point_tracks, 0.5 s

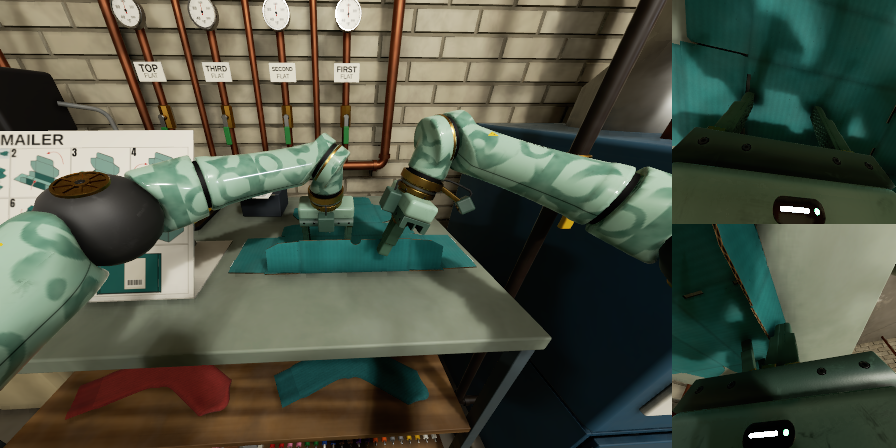R 94 46 435, -34 83 44, 2 47 -88, 0. L -20 44 533, 0 74 67, 100 -1 1, 80. Base. Head 5 28. Camera 1155, 0 -88 -47
0: (413.5, 191.5, 0.382)
1: (382.2, 244.0, 0.444)
2: (384.4, 249.9, 0.426)
10: (325.2, 200.9, 0.452)
11: (347.5, 241.3, 0.534)
12: (305.5, 241.6, 0.532)
base: (0.000, 0.000, 0.000)
head: (0.086, 0.489)

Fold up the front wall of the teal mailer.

0: (408.5, 200.2, 0.412)
1: (379.2, 247.8, 0.474)
2: (381.2, 253.7, 0.456)
10: (325.6, 205.6, 0.459)
11: (347.6, 245.4, 0.539)
12: (306.0, 245.6, 0.538)
